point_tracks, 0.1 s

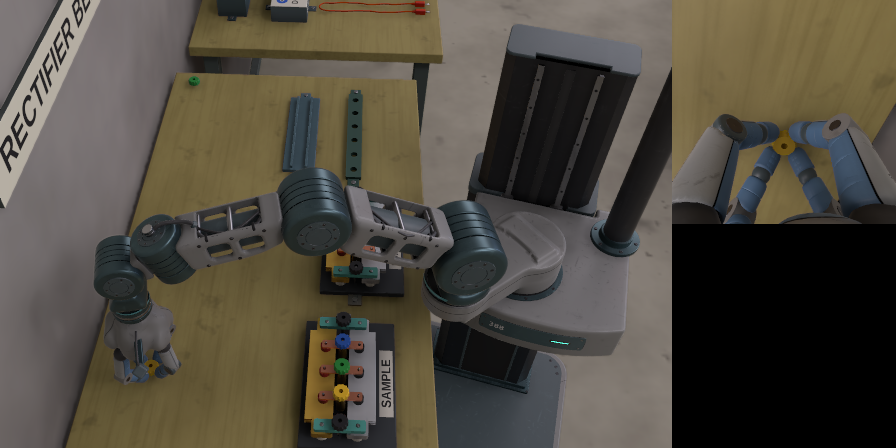R -313 237 1243, -2 67 74, -86 -39 33, 21, tips 0 -20 158, 21 0 157, 0 20 157, -19 0 158. Base. Camera 1122, 1 -67 -75
0: (136.6, 322.8, 1.154)
1: (158.9, 368.6, 1.236)
2: (140.1, 357.6, 1.250)
3: (0.000, -0.020, 0.158)
4: (0.021, 0.000, 0.157)
5: (0.000, 0.020, 0.157)
6: (-0.019, 0.000, 0.158)
base: (0.000, 0.000, 0.000)

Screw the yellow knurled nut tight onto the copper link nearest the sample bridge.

0: (149.0, 304.6, 1.143)
1: (168.1, 349.2, 1.229)
2: (154.2, 344.0, 1.236)
3: (0.000, -0.012, 0.155)
4: (0.009, 0.000, 0.152)
5: (0.000, 0.010, 0.153)
6: (-0.006, 0.000, 0.153)
